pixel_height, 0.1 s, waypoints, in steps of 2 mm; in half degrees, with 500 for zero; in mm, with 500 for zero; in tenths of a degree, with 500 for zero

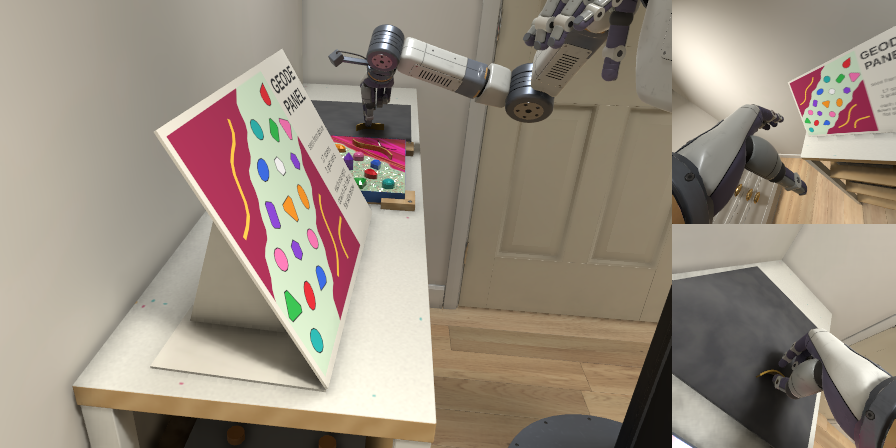R 85 373 1297, 0 100 9, -6 -9 99, 5, tips 15 33 124, 16 62 126, 6 43 74, -10 40 66, -22 39 60. L 250 95 584, -32 94 -13, 86 35 37, 96, tips 15 12 123, 21 -106 124, 4 -106 125, -13 -107 122, -28 -104 102. Base. Camera 1257, 1 45 89, 100 -2 0

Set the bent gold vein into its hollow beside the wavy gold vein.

R367120439500499500495t500504500i500494500m500500500r500500500l500500500 L575052581 B500500500
